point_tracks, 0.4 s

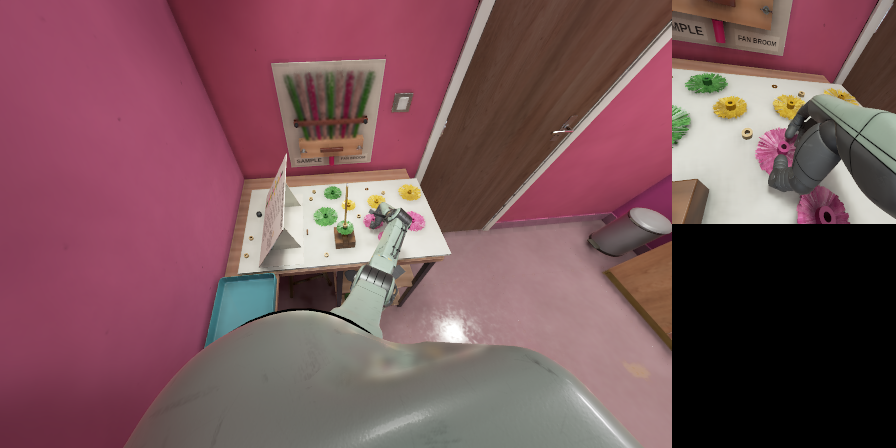R 181 -18 1087, -36 44 82, 36 -75 56, 19, tips 22 29 129, 23 83 130, 8 53 89, -13 48 79. Base. Head -27 53. Camera 901, 0 -60 -80
0: (386.0, 207.0, 0.988)
1: (371.3, 222.3, 1.076)
2: (373.4, 216.3, 1.098)
3: (0.022, 0.029, 0.129)
4: (0.023, 0.083, 0.130)
5: (0.008, 0.053, 0.089)
6: (-0.013, 0.048, 0.079)
base: (0.000, 0.000, 0.000)
head: (-0.469, 0.933)

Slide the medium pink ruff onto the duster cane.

0: (385.4, 208.4, 1.009)
1: (371.4, 222.4, 1.100)
2: (372.9, 218.2, 1.115)
3: (0.022, 0.039, 0.128)
4: (0.024, 0.074, 0.130)
5: (0.008, 0.052, 0.089)
